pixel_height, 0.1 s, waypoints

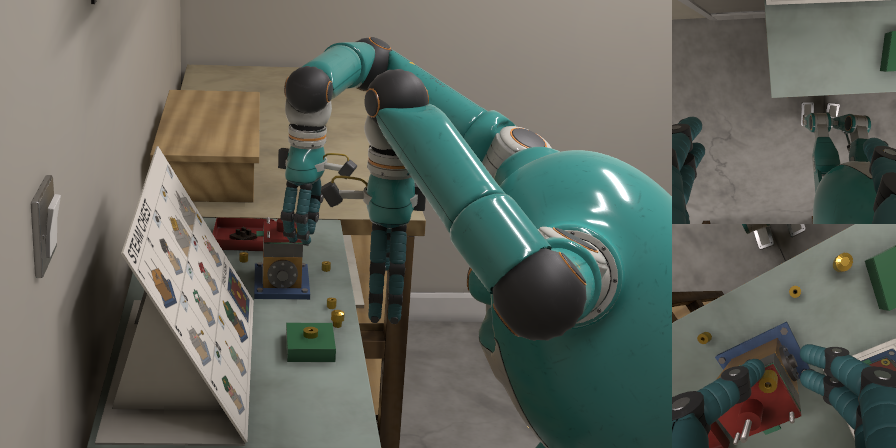R -23 673 1683, 0 100 0, -34 1 -94, 29, tips 0 -25 146, 12 21 146, -12 21 147. L 84 571 1262, 0 100 1, 4 -1 100, 126, tips 0 75 145, 12 -74 147, -12 -74 147. Camera 792, 2 36 93, 100 -4 0

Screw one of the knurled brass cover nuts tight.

R312225119500502500494t500507498i500501500m500499500 L384283220499500500500
